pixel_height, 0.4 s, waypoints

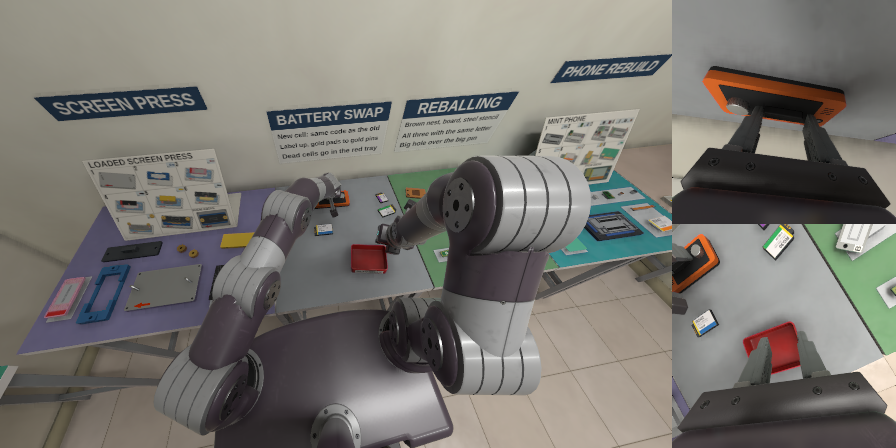R 160 603 368, 0 90 43, 97 10 -21, 38. L -37 695 650, -6 82 57, -100 0 -10, 57. Base. Camera 732, 0 81 58, 100 0 0

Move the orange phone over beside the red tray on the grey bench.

R378234127471516506500 L326193043500500500481 B500500500
